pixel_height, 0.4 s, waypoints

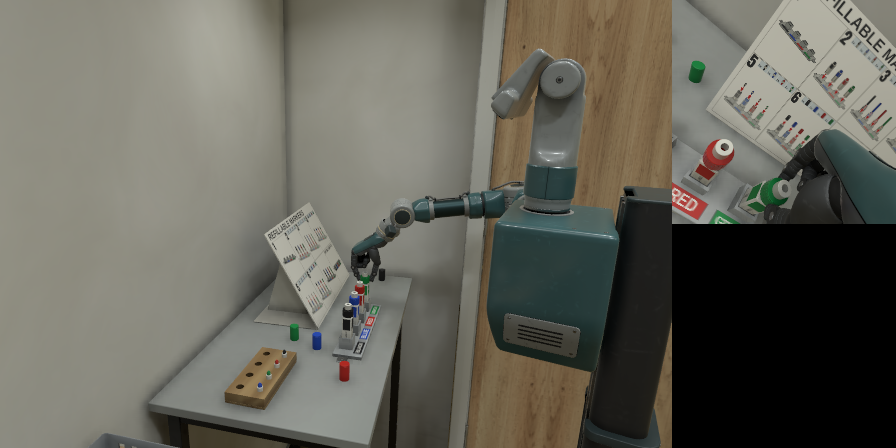R 88 504 1282, 2 100 1, -97 2 25, 12, tips 16 27 124, 16 62 125, 7 45 70, -10 41 62, -22 41 56. Base. Camera 617, 0 26 97, 100 -1 0

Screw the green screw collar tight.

R363276112500500500504t488499500i510502500m500500500r500500500l501500499 B500500500
